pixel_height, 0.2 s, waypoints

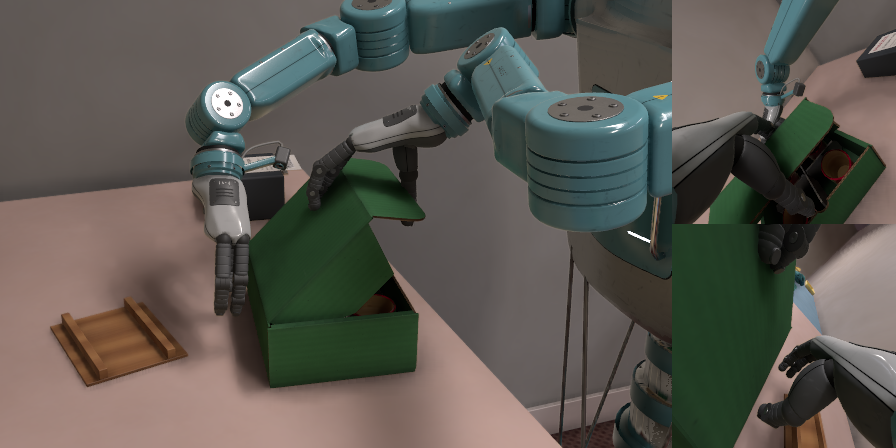R -129 469 891, -8 99 -11, 18 -9 -98, 56, tips 19 11 124, 22 82 125, 4 82 125. L 35 373 929, -21 98 0, 98 21 0, 96, tips 14 5 125, 22 -108 123, 5 -107 125. Base. Camera 525, 0 39 92, 100 0 0

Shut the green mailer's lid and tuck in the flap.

R227292056t497500500i499501500m500500500 L367205153500501499484t500491502i500516504m499510501 B500500500
